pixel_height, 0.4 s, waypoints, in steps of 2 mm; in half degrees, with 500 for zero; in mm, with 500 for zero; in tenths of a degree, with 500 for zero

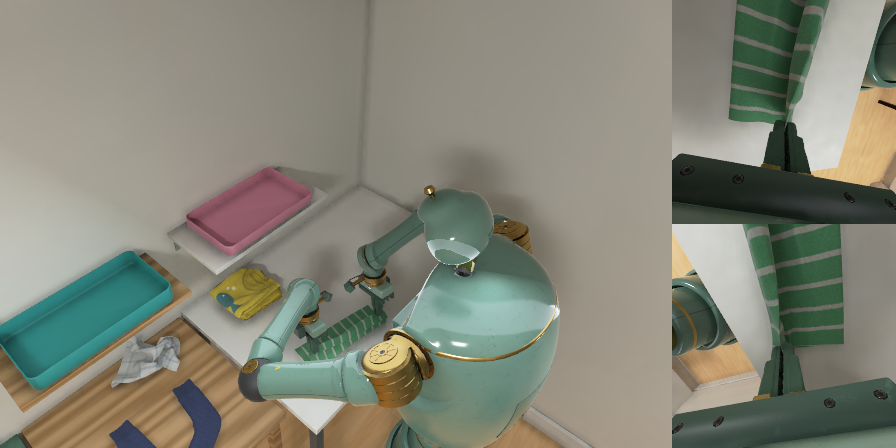R 144 1263 998, 13 98 -17, -60 21 77, 2. L -48 1256 857, 13 98 -15, 60 -20 -77, 2. Base. Camera 2106, 1 67 74, 100 -1 0

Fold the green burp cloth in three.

R373309417491500494501 L310345417492499493498 B500500500
